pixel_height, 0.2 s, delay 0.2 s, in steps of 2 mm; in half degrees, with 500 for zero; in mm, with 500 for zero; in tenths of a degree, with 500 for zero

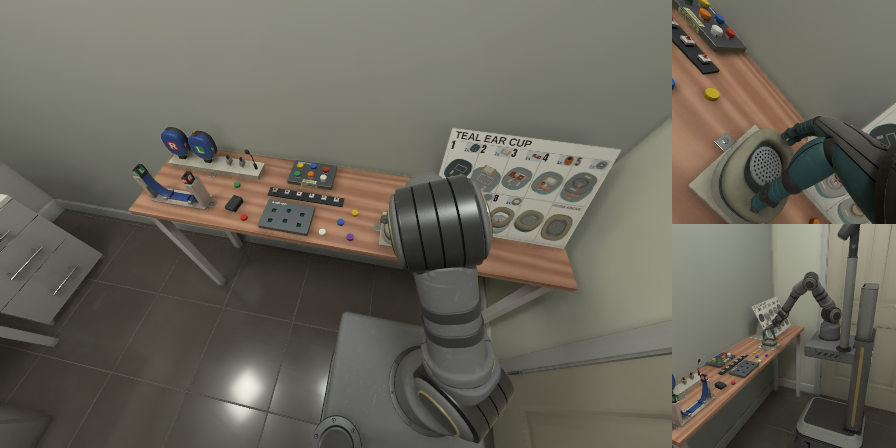R 197 643 444, 0 100 0, 17 0 99, 78, tips 12 -6 105, 21 85 106, 6 85 106. Base. Camera 1475, 0 83 55, 100 0 0

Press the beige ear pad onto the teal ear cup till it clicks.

R400221412500498500499t500500500i500499500m500500500 B500500500
